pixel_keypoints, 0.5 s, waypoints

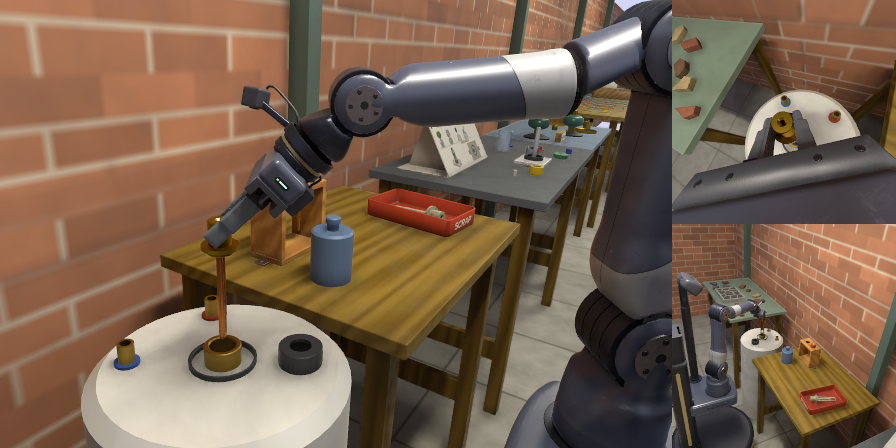R -138 7 605, -75 64 20, -5 -35 94, 27. Base. Camera 402, 5 -94 -34

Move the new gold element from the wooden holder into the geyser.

R454515550384612570387600527 B500500500
